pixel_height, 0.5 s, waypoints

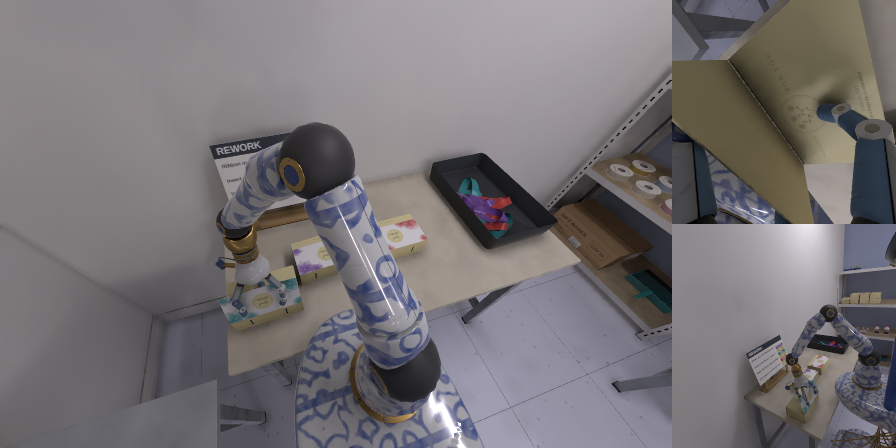R -203 674 275, 10 94 -33, 68 18 71, 94, tips 0 -58 146, 43 25 146, -50 29 147. Base. Camera 774, 0 78 62, 100 0 0

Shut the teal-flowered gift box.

R262292086525500508513t500501500i517510500m500500500 B500500500
